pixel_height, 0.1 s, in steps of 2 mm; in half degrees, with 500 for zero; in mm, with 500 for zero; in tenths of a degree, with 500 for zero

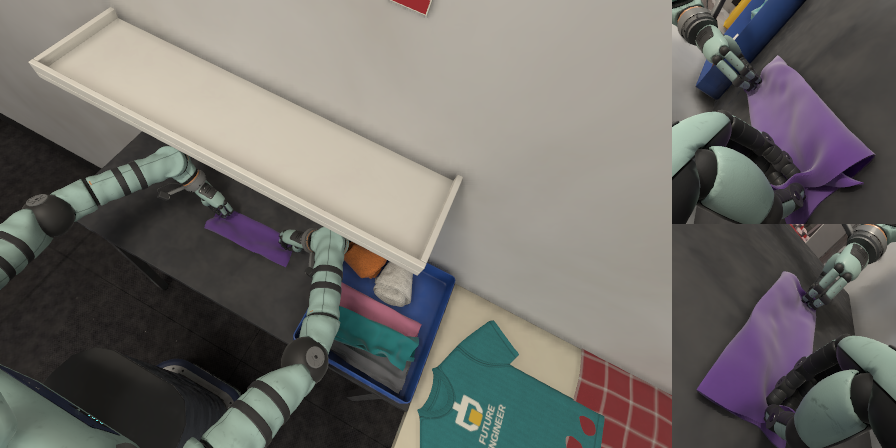R -22 963 405, -8 100 5, -84 -10 53, 0, tips 13 38 100, 17 49 103, 4 50 103. L -230 963 505, 9 99 -4, -92 10 38, 2, tips 13 -36 101, 17 -50 104, 4 -51 103. Base. Camera 1776, 10 89 45, 99 -12 0

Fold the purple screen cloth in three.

R288247406501500501500t501508498i500492497m500497499 L220213406500500499498t501492497i500508497m500502500 B500500500
